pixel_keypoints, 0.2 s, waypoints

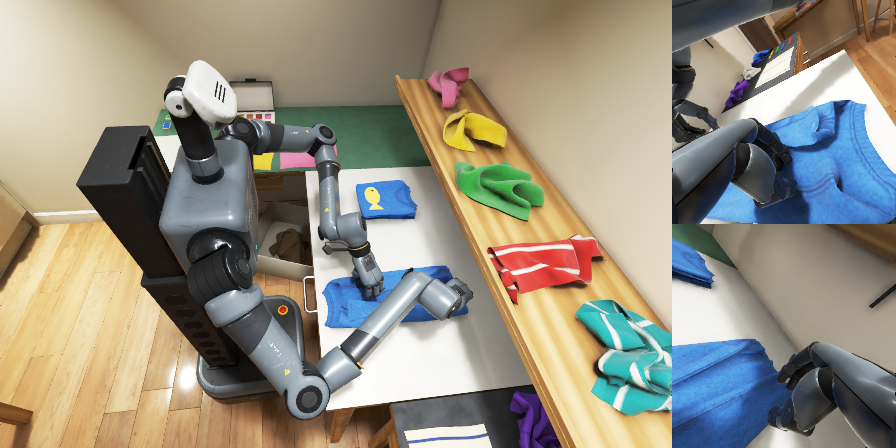R 316 223 935, 3 58 81, 79 -51 33, 34, tips 17 21 124, 26 72 125, 6 72 125, -15 72 121. L 82 202 1004, -6 63 78, -59 -65 48, 19, tips 17 -29 123, 25 -64 125, 6 -64 125, -14 -64 121. Base. Camera 1721, 5 -64 -77

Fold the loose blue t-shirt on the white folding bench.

R619587500602621501613606498t500500500i500500500m500500500r500500500 L529566502522591499527602504t500500500i500500500m500499500r500501500 B500500499
